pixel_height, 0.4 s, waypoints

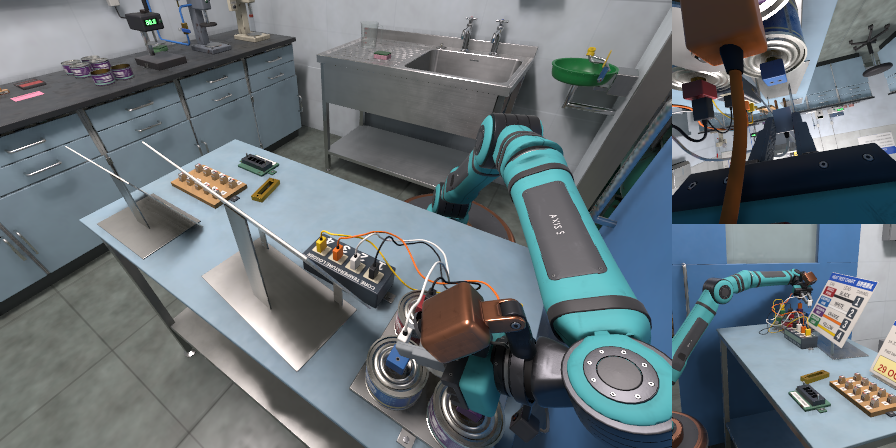R 100 423 216, -71 50 50, -57 0 -82, 24. Base. Camera 584, -1 67 74, 100 2 0

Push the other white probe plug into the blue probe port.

R409343150500500500476
